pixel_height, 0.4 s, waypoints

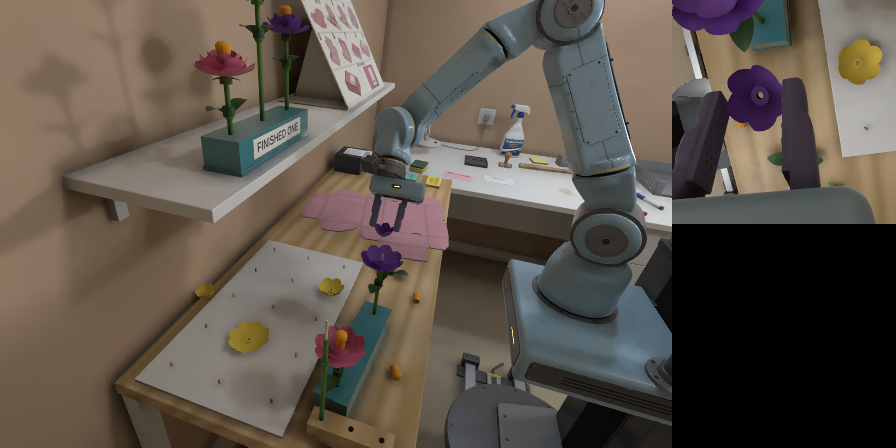R 99 337 609, -20 80 -56, -94 1 34, 35. Base. Camera 535, 3 50 87, 100 -6 0

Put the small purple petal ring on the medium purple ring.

R377220233503510499499
